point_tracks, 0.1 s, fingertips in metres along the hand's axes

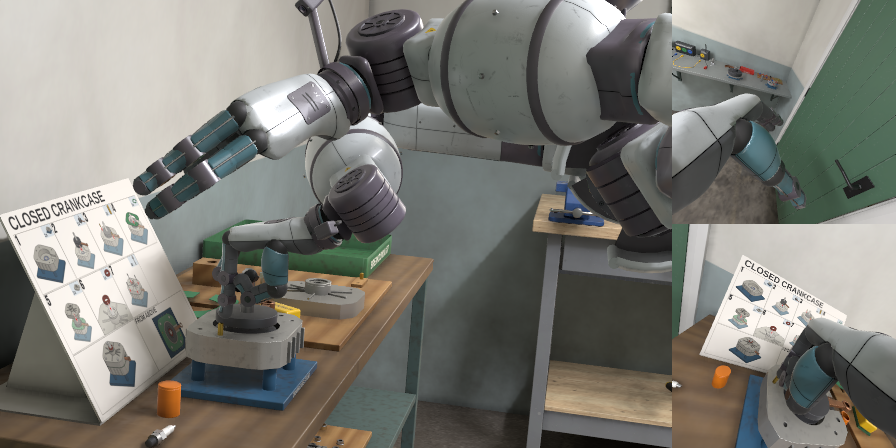R -151 119 1523, -40 89 20, -83 -45 34, 0, tips 30 54 100, 26 60 154, 9 54 93. L -152 -46 1031, -82 53 23, 15 -19 97, 119, tips 21 14 152, 30 -130 154, 6 -130 154. Base. Camera 1380, 7 -98 -17
0: (262.0, 231.3, 1.499)
1: (234.8, 309.8, 1.520)
2: (223.7, 303.1, 1.527)
3 thumb: (0.030, 0.054, 0.100)
4 index: (0.026, 0.060, 0.154)
5 middle: (0.009, 0.054, 0.093)
10: (278.2, 107.0, 1.003)
11: (197.2, 165.3, 1.098)
12: (155.4, 187.1, 0.963)
13 thumb: (0.021, 0.014, 0.152)
14 index: (0.030, -0.130, 0.154)
15 middle: (0.006, -0.130, 0.154)
base: (0.000, 0.000, 0.000)

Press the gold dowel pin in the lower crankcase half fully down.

0: (261.1, 231.6, 1.499)
1: (234.0, 310.1, 1.520)
2: (222.8, 303.4, 1.527)
4 index: (0.026, 0.059, 0.154)
10: (278.1, 107.0, 1.004)
11: (197.1, 165.4, 1.098)
12: (155.4, 187.1, 0.963)
13 thumb: (0.021, 0.013, 0.152)
